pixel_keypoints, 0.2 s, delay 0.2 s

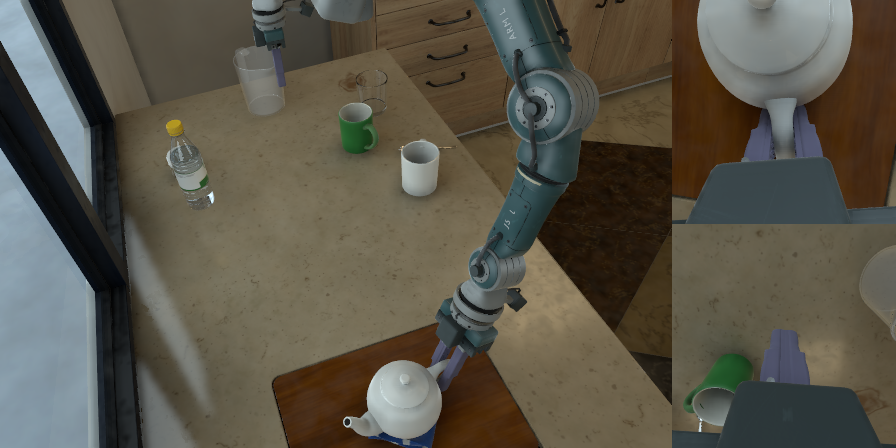R -126 -330 1292, 9 69 72, -23 -69 69, 0. L 159 240 876, -24 80 55, -52 -58 62, 13. Camera 862, -8 -69 -72

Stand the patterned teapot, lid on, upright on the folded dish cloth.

R436212500445289498444280502 L629649500596722494603737504
